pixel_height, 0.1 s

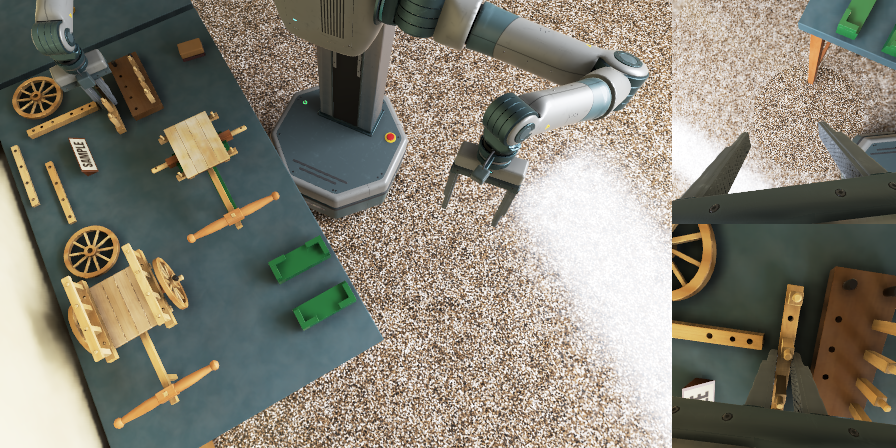R -663 1108 734, 0 100 0, 88 0 48, 20. L 292 916 330, -2 95 -30, -90 11 41, 100. Base. Camera 1136, 0 95 31, 100 0 0

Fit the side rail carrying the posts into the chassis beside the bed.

R105095064500500500480 L470210219500500500500 B500500500
